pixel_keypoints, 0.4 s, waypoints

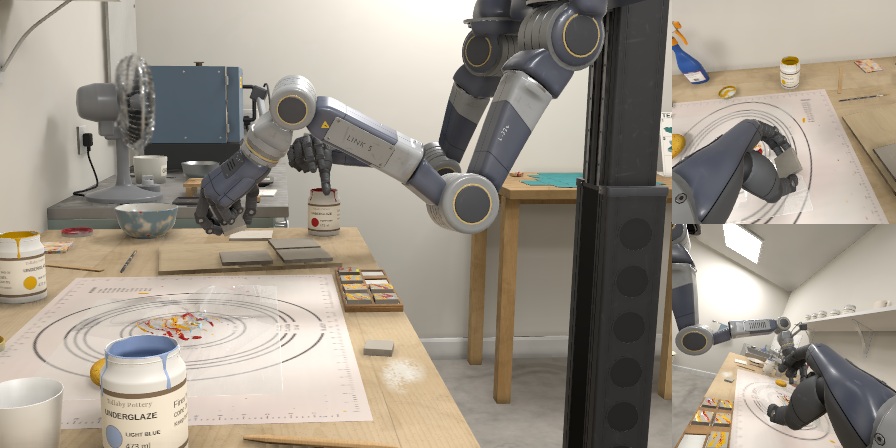R -27 -88 1429, 14 73 -67, -25 -63 -74, 49, tips 15 15 124, 24 79 125, 7 79 125, -10 40 66, -21 39 60. L -168 -5 1226, 3 74 67, 94 -25 23, 33, tips 15 -23 124, 24 -72 125, 7 -72 125, -11 -42 56, -22 -42 51. Base. Camera 1206, 0 -99 -17

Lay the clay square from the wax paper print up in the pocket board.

R469375525480423497466379516t500500500i500500500m500500500r500500500l499500499 L420398521439441540418454546t501487497i499507499m500506498r500500500l500500500 B500500500
